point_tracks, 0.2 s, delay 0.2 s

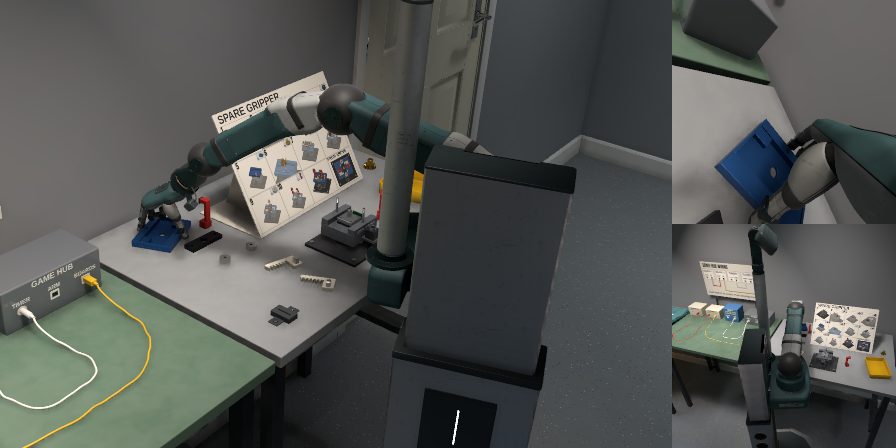R -399 14 1984, -3 78 63, -98 -15 14, 65, tips 16 -8 124, 15 100 126, 6 44 63. Base. Camera 1017, 6 -87 -49
0: (155.6, 187.2, 1.908)
1: (178.4, 232.1, 1.978)
2: (143.3, 226.5, 1.990)
3: (0.016, -0.008, 0.124)
4: (0.015, 0.100, 0.126)
5: (0.006, 0.044, 0.063)
base: (0.000, 0.000, 0.000)

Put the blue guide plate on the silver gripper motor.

0: (155.3, 183.4, 1.899)
1: (179.5, 227.8, 1.972)
2: (141.6, 222.1, 1.982)
3: (0.016, -0.011, 0.123)
4: (0.015, 0.103, 0.125)
